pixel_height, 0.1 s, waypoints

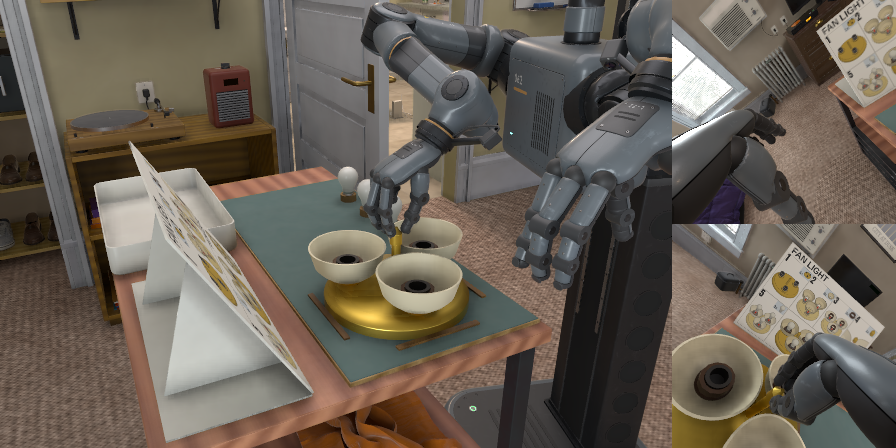R 83 376 821, -9 100 -4, -93 -10 -37, 13, tips 17 30 124, 25 59 125, 6 61 125, -13 40 66. L 217 241 473, 0 100 0, 88 -1 47, 96, tips 17 13 122, 29 -106 123, 6 -107 125, -18 -107 121. Camera 518, -1 41 91, 100 3 0

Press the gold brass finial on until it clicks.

R396224142500500500488t500505500i499493500m500493500r500500500 L579242277500500500500
